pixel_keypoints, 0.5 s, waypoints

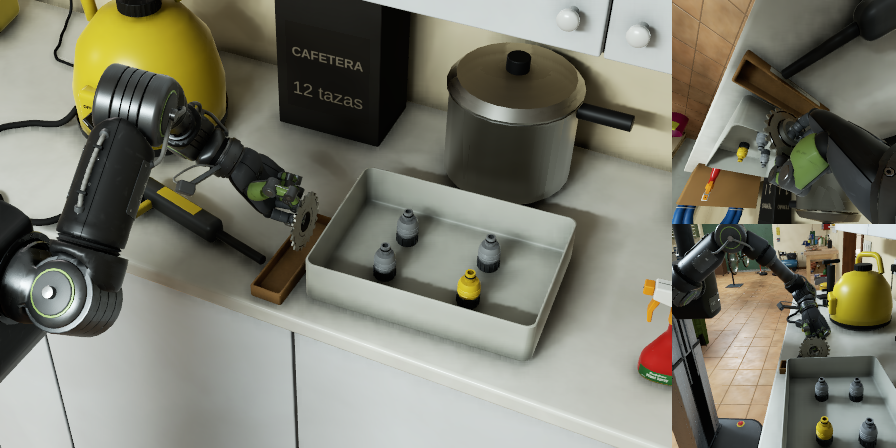R -49 -22 1726, 90 27 -35, 18 48 86, 17, tips 19 28 97, 20 72 98, 6 51 62, -12 48 55, -26 46 51. Camera 1222, 0 -76 -65

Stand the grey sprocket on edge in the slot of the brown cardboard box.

R404453503469480506472491499t501505497i501494498m500500500r500500500l500500500
